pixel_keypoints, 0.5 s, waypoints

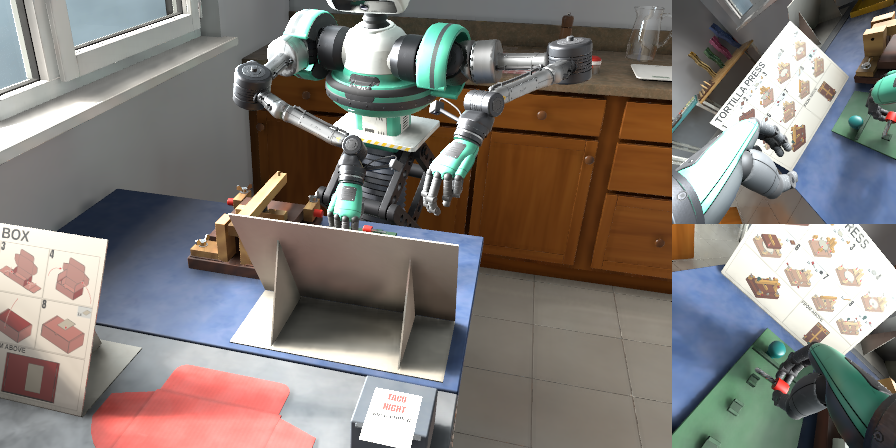R 38 43 1509, -1 88 47, -19 46 -87, 14, tips 15 32 124, 23 62 125, 6 61 125, -10 41 57, -22 41 52. L 217 -41 1324, 0 89 46, 68 -33 65, 30, tips 15 -24 124, 24 -69 125, 6 -69 126, -10 -40 66, -22 -39 59. Base. Camera 1542, 0 -89 -46

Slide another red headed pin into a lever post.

R472405471474475467472480475t502519494i500492497m500491496r500501499l500500500 L607388500610462502595474499t500500500r500500499l500500500 B500500500
